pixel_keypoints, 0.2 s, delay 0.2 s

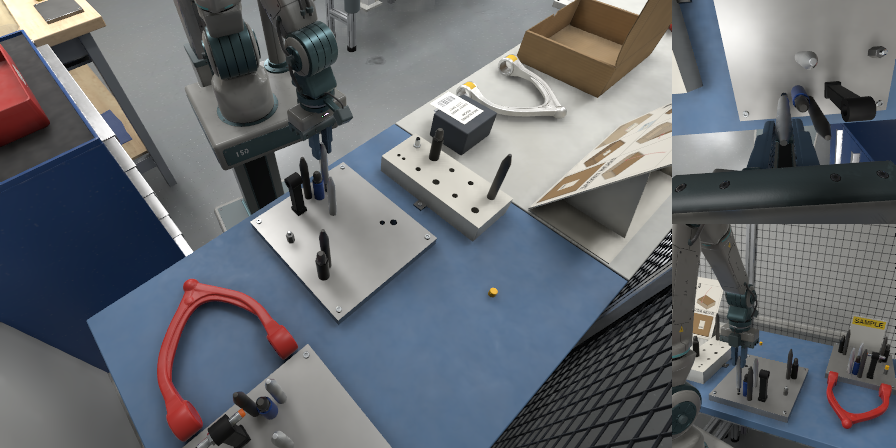R -30 -158 801, 5 58 82, -76 55 -34, 18. Camera 711, -4 -58 -81

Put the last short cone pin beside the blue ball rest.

R480324507489390503481397510
